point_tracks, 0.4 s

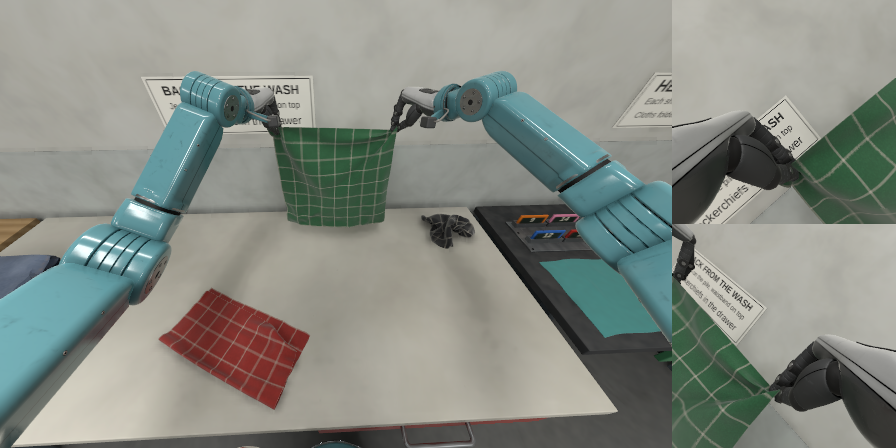R 151 -245 590, -28 32 91, -32 -92 23, 0, tips 10 45 123, 21 46 124, 8 55 128. L -151 -245 590, 14 29 95, -8 96 -28, 0, tips 14 -39 125, 21 -47 125, 6 -46 125. Base. Head 0 42. Camera 1458, 0 -74 -67
0: (424.5, 85.6, 0.481)
1: (396.4, 129.4, 0.587)
2: (393.4, 122.8, 0.592)
3: (0.010, 0.045, 0.123)
4: (0.021, 0.046, 0.124)
5: (0.008, 0.055, 0.128)
10: (253.3, 86.6, 0.476)
11: (274.8, 129.8, 0.588)
12: (276.0, 123.1, 0.593)
13: (0.014, -0.039, 0.125)
14: (0.021, -0.047, 0.125)
15: (0.006, -0.046, 0.125)
base: (0.000, 0.000, 0.000)
head: (0.000, 0.736)

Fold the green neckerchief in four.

0: (419.7, 105.6, 0.507)
1: (393.6, 144.1, 0.613)
2: (390.8, 137.8, 0.618)
3: (0.019, 0.073, 0.109)
4: (0.019, 0.028, 0.115)
5: (0.005, 0.039, 0.120)
10: (257.6, 106.9, 0.503)
11: (277.4, 144.5, 0.614)
12: (278.5, 138.0, 0.619)
13: (0.018, -0.071, 0.110)
14: (0.019, -0.028, 0.115)
15: (0.005, -0.037, 0.119)
head: (0.000, 0.738)
